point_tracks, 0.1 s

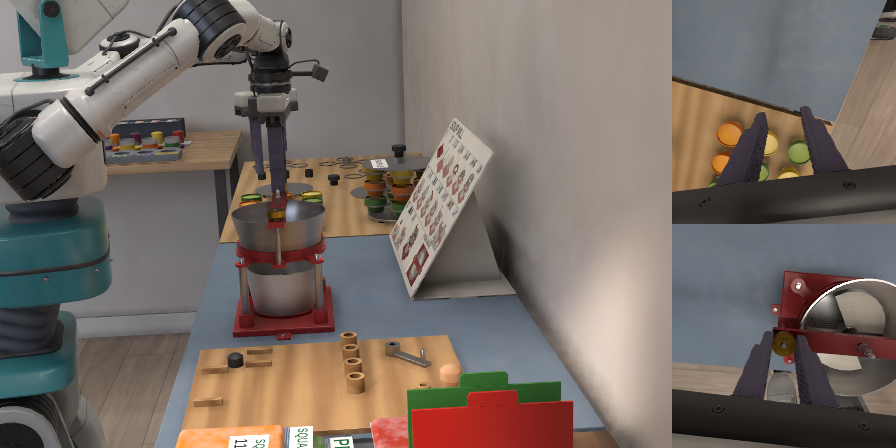R -103 -73 1689, 4 97 25, -2 26 -97, 26. L -142 -124 2029, 5 97 26, -89 16 -43, 40. Base. Camera 571, -4 -97 -26
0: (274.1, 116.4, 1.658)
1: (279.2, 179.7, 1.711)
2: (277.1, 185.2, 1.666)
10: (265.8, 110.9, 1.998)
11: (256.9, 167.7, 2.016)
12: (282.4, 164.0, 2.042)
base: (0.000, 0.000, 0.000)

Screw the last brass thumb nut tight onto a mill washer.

0: (274.1, 117.0, 1.658)
1: (279.7, 179.4, 1.718)
2: (276.5, 186.5, 1.660)
10: (266.0, 110.8, 1.998)
11: (257.1, 167.7, 2.016)
12: (282.5, 164.0, 2.042)
